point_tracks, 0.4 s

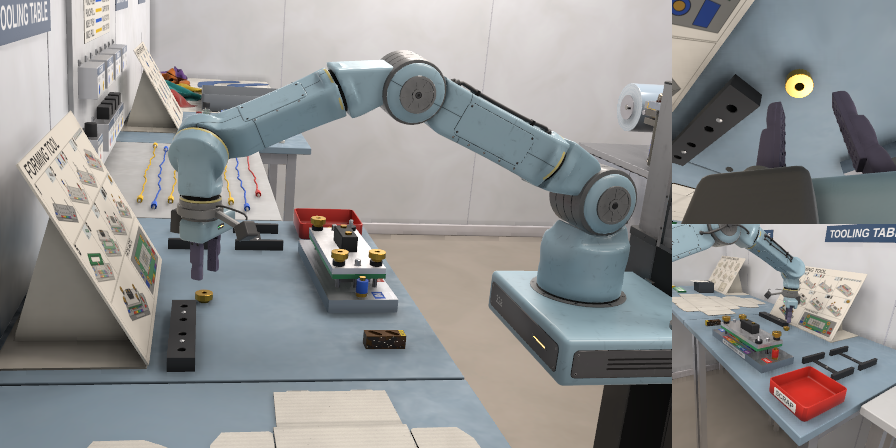R -212 73 1240, -7 96 27, 36 -23 90, 38. Base. Camera 480, 7 -96 -27
0: (199.7, 194.7, 1.207)
1: (188.2, 275.3, 1.213)
2: (207.5, 264.6, 1.266)
base: (0.000, 0.000, 0.000)

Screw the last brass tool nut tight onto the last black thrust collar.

0: (200.0, 212.3, 1.211)
1: (188.5, 292.6, 1.217)
2: (207.8, 281.2, 1.270)
